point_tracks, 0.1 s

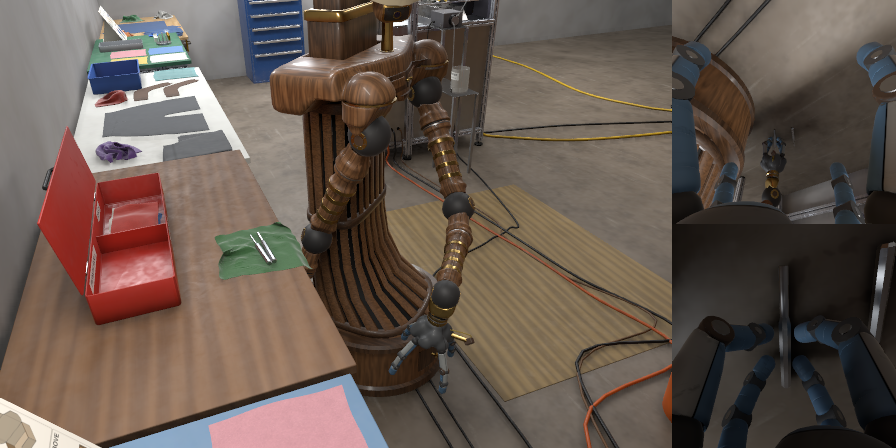R -190 670 1980, 4 86 51, -93 22 -30, 39, tips 0 -29 179, 30 0 179, 0 29 179, -30 0 179. L 274 433 1574, -13 82 55, 42 55 -72, 195, tips 0 109 179, 110 0 179, 0 -110 179, -110 0 179. Base. Camera 1599, -3 -86 -51
0: (284.6, 370.3, 1.919)
1: (294.3, 389.3, 1.989)
2: (280.1, 394.1, 1.971)
3: (0.000, -0.029, 0.179)
4: (0.030, 0.000, 0.179)
5: (0.000, 0.029, 0.179)
6: (-0.030, 0.000, 0.179)
10: (430.9, 333.4, 1.508)
11: (441.3, 387.0, 1.496)
12: (404.2, 335.7, 1.652)
13: (0.000, 0.109, 0.179)
14: (0.110, 0.000, 0.179)
15: (0.000, -0.110, 0.179)
16: (-0.110, 0.000, 0.179)
base: (0.000, 0.000, 0.000)

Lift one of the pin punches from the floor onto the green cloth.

0: (283.1, 370.2, 1.926)
1: (292.5, 389.3, 1.995)
2: (278.7, 393.9, 1.977)
4: (0.029, 0.000, 0.179)
6: (-0.029, 0.000, 0.179)
10: (430.9, 333.5, 1.508)
11: (441.3, 387.1, 1.496)
12: (404.2, 335.8, 1.652)
